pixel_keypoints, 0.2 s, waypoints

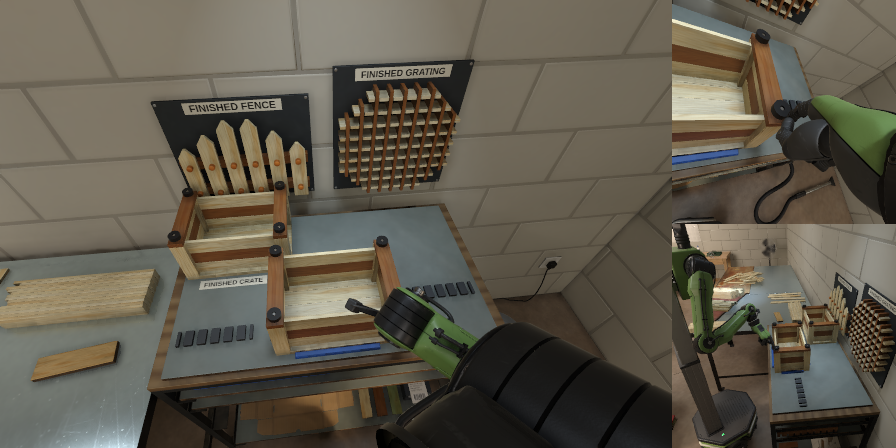R 130 225 665, -5 77 64, 52 -52 67, 0, tips 32 78 94, 25 110 121, 6 40 64, -10 37 59. Base. Head -35 47. Camera 1686, 0 -68 -73

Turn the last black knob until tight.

R567606500554666499558654500t500500500i502497501m500499500r501500500 B500500500
